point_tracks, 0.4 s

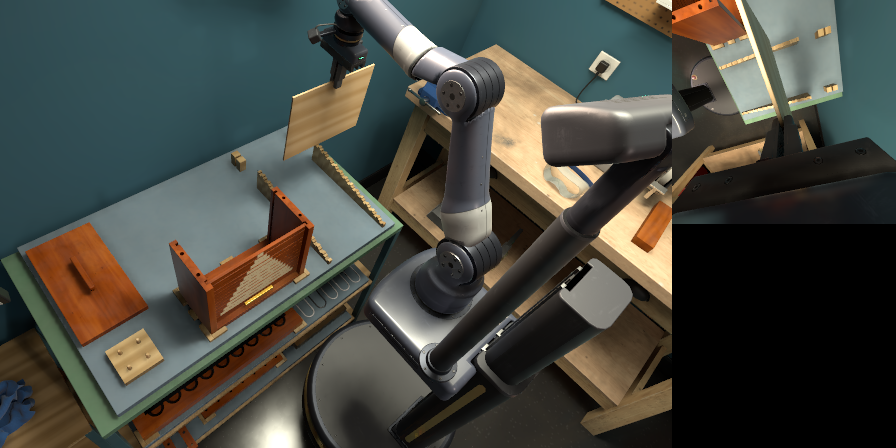R 0 -358 1136, -20 56 81, -65 -69 32, 5. Base. Camera 1146, 17 -58 -79
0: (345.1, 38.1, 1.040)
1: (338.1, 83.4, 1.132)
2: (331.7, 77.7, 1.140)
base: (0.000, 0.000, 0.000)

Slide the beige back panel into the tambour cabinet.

0: (374.9, 33.2, 0.981)
1: (365.6, 81.6, 1.073)
2: (359.9, 76.9, 1.080)
